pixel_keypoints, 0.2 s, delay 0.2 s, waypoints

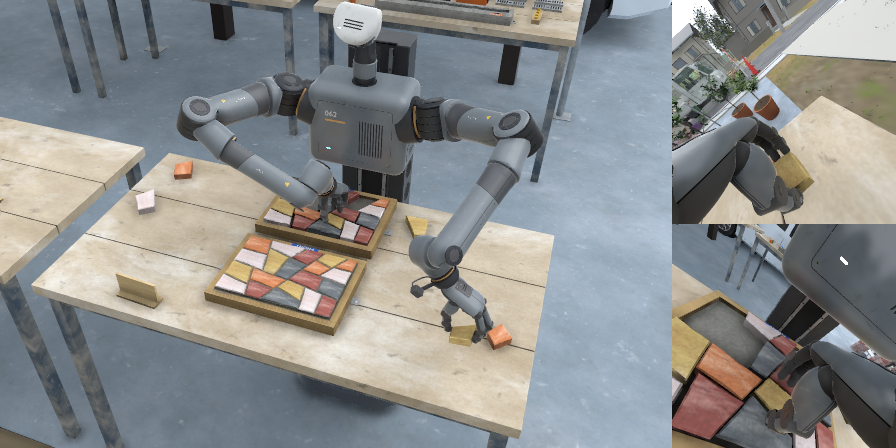R -13 -34 1879, 1 78 62, 49 -54 68, 44, tips 18 15 124, 26 76 125, 6 76 125, -14 43 57. L 295 248 1511, 1 79 62, -92 -24 32, 49, tips 17 -12 124, 26 -78 125, 6 -78 124, -14 -42 56. Base. Camera 1190, 0 -78 -63

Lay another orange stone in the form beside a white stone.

R462430500461496492466467508t499486500i501515500m500516500r500497510 L590548554576597551597608552t501483498i499509499m500509498r500500500 B500500500
